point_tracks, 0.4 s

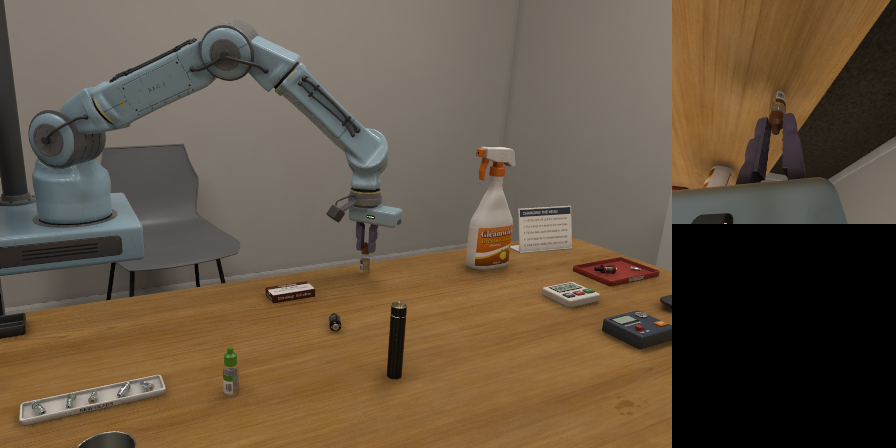R 57 43 1175, -3 96 29, -87 -17 46, 15. Camera 431, 3 -96 -28
0: (364.6, 187.9, 1.141)
1: (369.4, 245.0, 1.167)
2: (354.5, 242.0, 1.183)

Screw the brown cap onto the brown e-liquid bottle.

0: (367.6, 191.7, 1.145)
1: (365.3, 248.5, 1.170)
2: (363.5, 245.4, 1.189)
